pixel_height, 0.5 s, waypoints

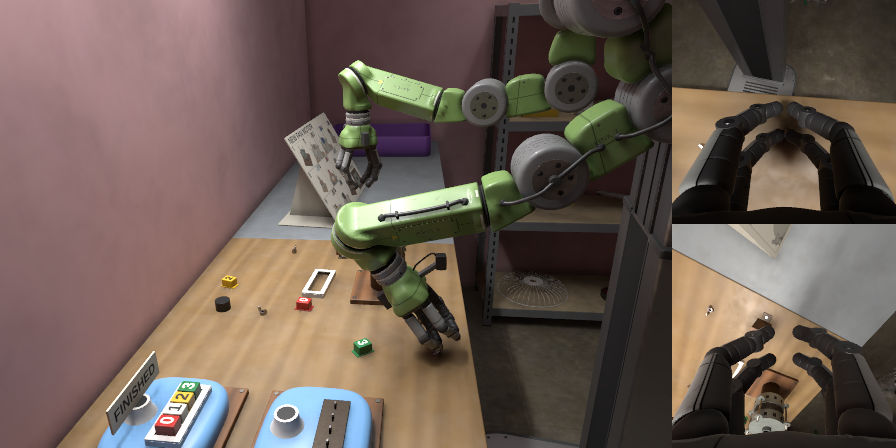R 46 389 1263, 0 100 0, 94 0 35, 19, tips 19 -17 146, 18 18 146, -18 18 147, -18 -18 147. L 174 526 764, 60 80 -6, -10 0 -100, 4, tips 18 10 147, 18 -9 147, -18 -7 147, -18 10 146. Base. Camera 563, -1 37 93, 100 4 0

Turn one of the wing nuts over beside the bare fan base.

R358180175500501500501t500500500i500501500m500500500r500500500 L446335035500500500497t500492499i500509498m500508497r500492498 B500500500
